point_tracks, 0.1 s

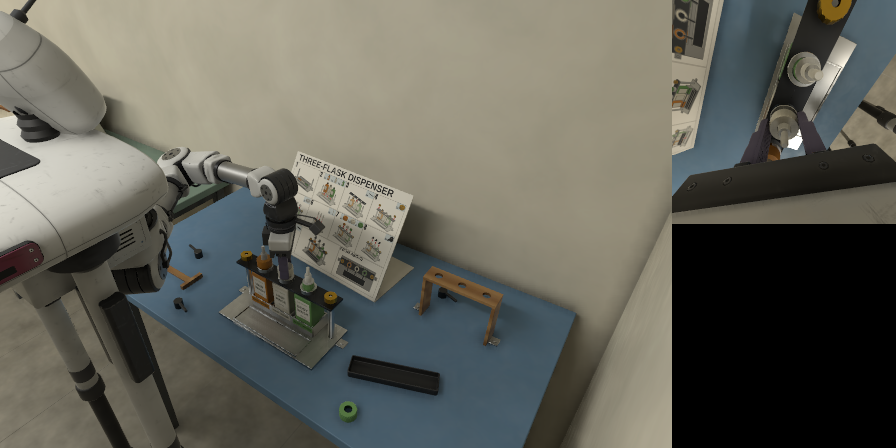R -121 106 1090, 0 83 56, -3 56 -83, 37. Base. Camera 852, -1 -83 -56
0: (281.2, 225.9, 1.023)
1: (286.2, 259.7, 1.114)
2: (283.2, 274.9, 1.067)
base: (0.000, 0.000, 0.000)

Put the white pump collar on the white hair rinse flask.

0: (281.4, 226.4, 1.022)
1: (290.1, 259.2, 1.116)
2: (279.5, 276.4, 1.063)
